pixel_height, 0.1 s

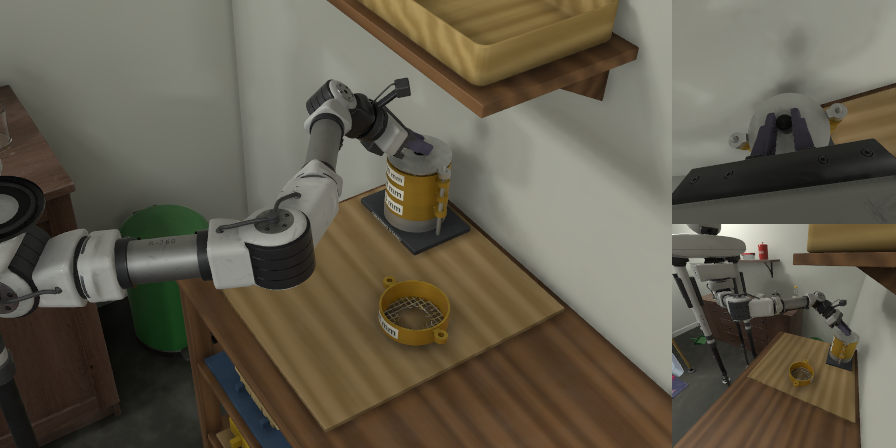R 155 957 1325, 71 60 36, 45 0 -89, 21. Camera 1138, 0 65 76, 100 0 0

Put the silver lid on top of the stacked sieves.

R420145177500500500480
